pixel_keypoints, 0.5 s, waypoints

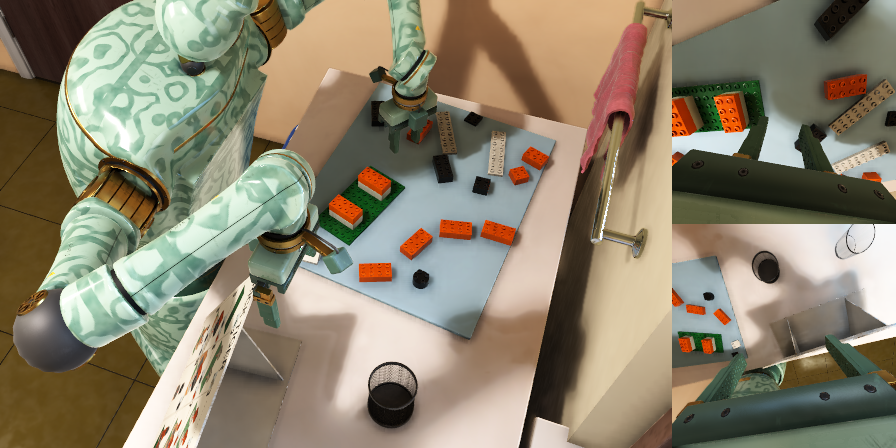R -62 81 945, 2 58 82, -38 76 -53, 110. L 145 -174 1450, 1 58 81, 85 -44 30, 44. Base. Camera 1868, -2 -58 -82

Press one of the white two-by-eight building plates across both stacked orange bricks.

R447512500 L616284566624343555595345568 B500500500
